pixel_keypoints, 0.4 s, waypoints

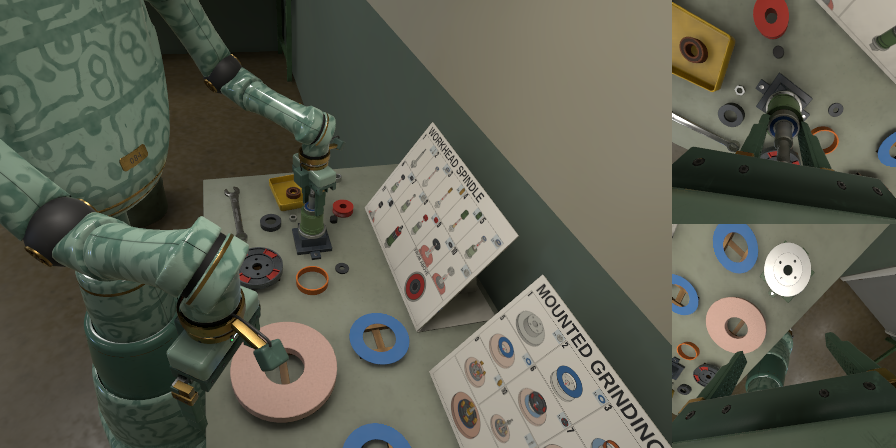R -139 194 571, -6 74 67, -39 60 -70, 110. L -55 -47 1082, -5 74 67, 59 57 -58, 40. Base. Camera 811, 6 -74 -67

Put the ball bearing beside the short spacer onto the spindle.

R379641500 L477409500485484496467458505 B500500500
